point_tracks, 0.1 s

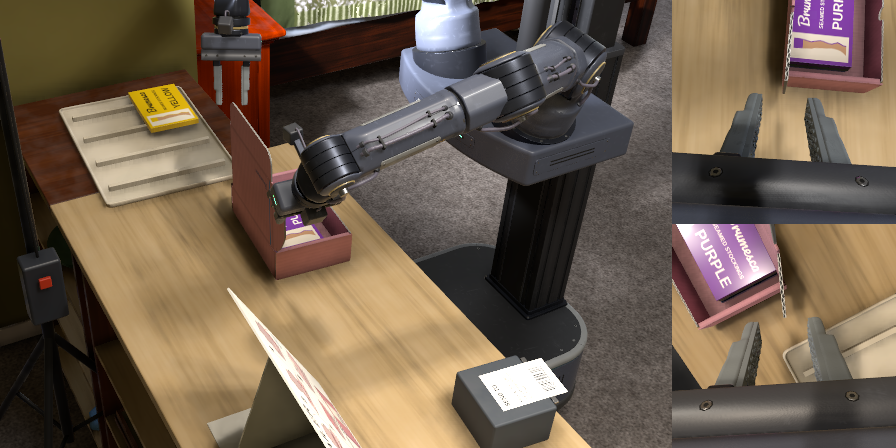R -199 -239 1831, -2 96 27, -100 0 -7, 37. L -72 -18 1579, -28 30 91, 90 -23 36, 34. Base. Camera 1870, 4 -79 -61
0: (230.4, 33.3, 1.798)
1: (245.7, 97.5, 1.833)
2: (215.8, 97.1, 1.829)
10: (310.2, 188.1, 1.470)
11: (306.1, 208.4, 1.589)
12: (276.0, 216.0, 1.569)
base: (0.000, 0.000, 0.000)

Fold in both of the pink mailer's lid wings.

0: (230.2, 32.6, 1.797)
1: (245.8, 96.7, 1.832)
2: (215.9, 96.4, 1.828)
10: (311.0, 187.1, 1.470)
11: (306.8, 207.6, 1.589)
12: (276.7, 215.1, 1.569)
